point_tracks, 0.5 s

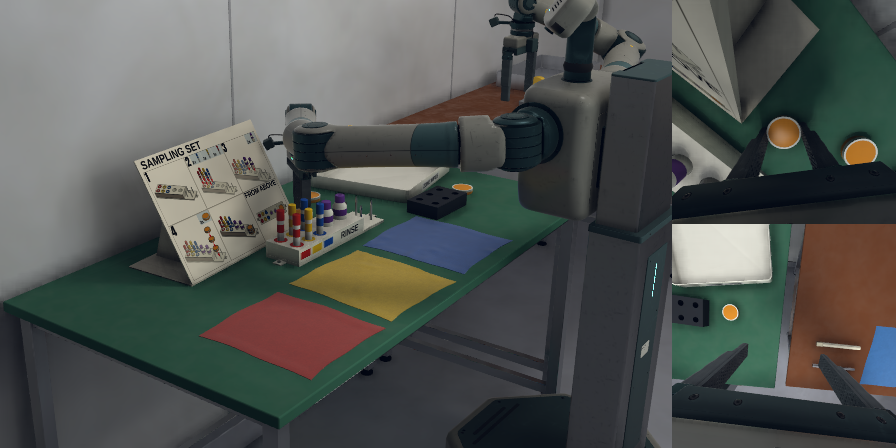R 521 -379 2732, -1 93 37, 62 -28 74, 128. L -89 -29 2499, 0 93 36, -29 -34 89, 56. Base. Camera 899, 1 -93 -36
0: (519.3, 49.7, 2.688)
1: (503.5, 96.0, 2.678)
2: (528.0, 86.7, 2.787)
10: (300.5, 168.6, 2.455)
11: (297.4, 207.3, 2.533)
12: (305.0, 217.0, 2.465)
base: (0.000, 0.000, 0.000)

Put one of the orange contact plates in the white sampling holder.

0: (519.3, 49.7, 2.689)
1: (503.6, 96.1, 2.678)
2: (528.0, 86.8, 2.787)
10: (300.4, 156.1, 2.443)
11: (297.5, 195.6, 2.518)
12: (304.7, 204.5, 2.455)
